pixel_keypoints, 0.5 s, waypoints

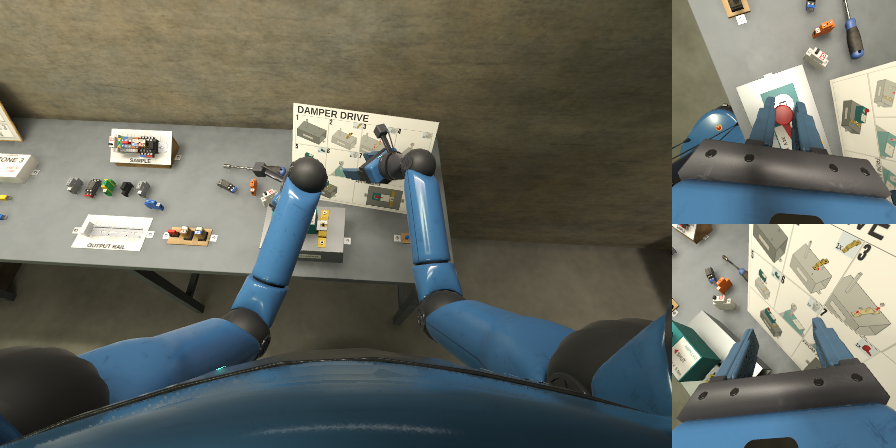R 62 -164 865, -53 -16 83, 72 -61 34, 71. L -142 -47 804, -39 21 90, 54 -74 40, 25. Base. Camera 880, 0 -49 -87

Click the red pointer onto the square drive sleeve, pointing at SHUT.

R550412500 L453452521444467512440476524
